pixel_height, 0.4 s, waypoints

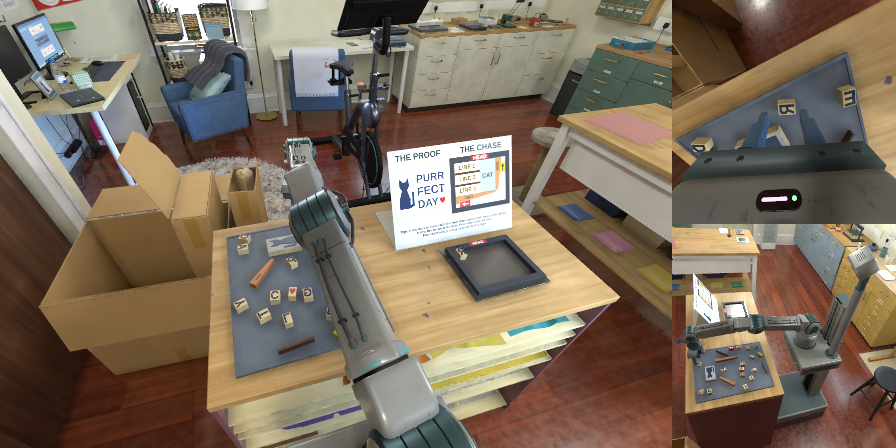R -101 649 777, 0 100 -1, 100 0 -9, 44. Base. Camera 720, 0 67 75, 100 0 0

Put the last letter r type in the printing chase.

R305220039500502500500 B501500500
